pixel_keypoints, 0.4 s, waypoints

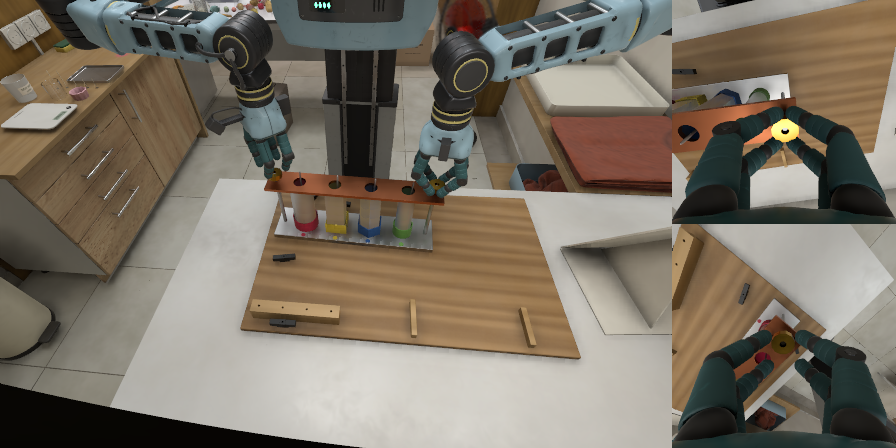R -124 -119 653, 4 65 76, -53 -63 56, 23, tips 19 -20 131, 19 19 131, -19 20 131, -19 -20 131. L 188 -75 629, 7 65 76, 96 18 -24, 1, tips 19 9 130, 19 -8 129, -19 -8 130, -19 10 130. Base. Camera 608, -4 -65 -76

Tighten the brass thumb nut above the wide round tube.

R424332515440421517433407510t500506500i500494500m500494500r500505501 L613356498608440500591438499t500503501i500497501m500496501r500504500 B500500500
